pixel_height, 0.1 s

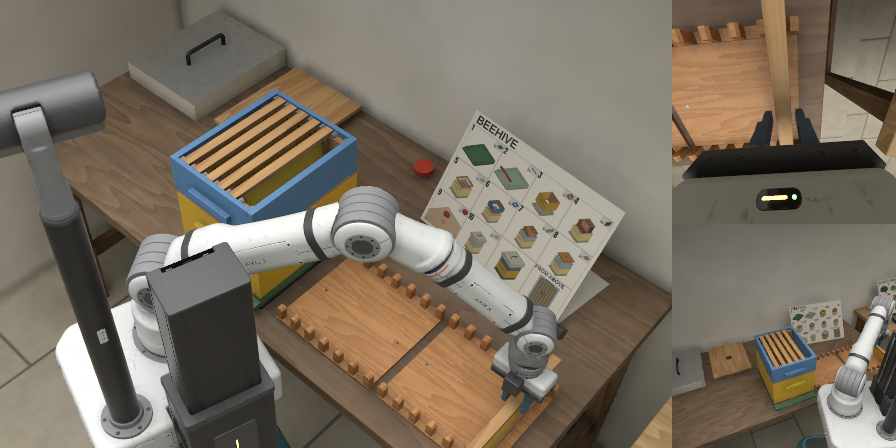R 346 1463 901, 0 100 0, 73 0 -68, 32. Base. Camera 1552, 0 73 68, 100 0 0

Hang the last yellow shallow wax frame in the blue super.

R515399090501500500500 B500500500
